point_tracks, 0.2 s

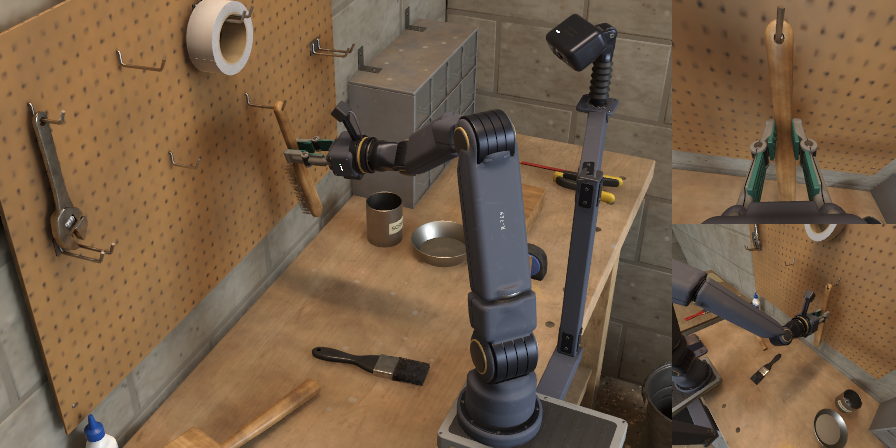R -71 -133 1682, -87 -9 48, 41 -68 61, 18. Camera 1184, -4 -83 -56
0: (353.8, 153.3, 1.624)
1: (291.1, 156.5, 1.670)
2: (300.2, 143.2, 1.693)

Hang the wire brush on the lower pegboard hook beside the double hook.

0: (348.1, 161.6, 1.629)
1: (286.5, 155.4, 1.674)
2: (291.8, 149.1, 1.688)
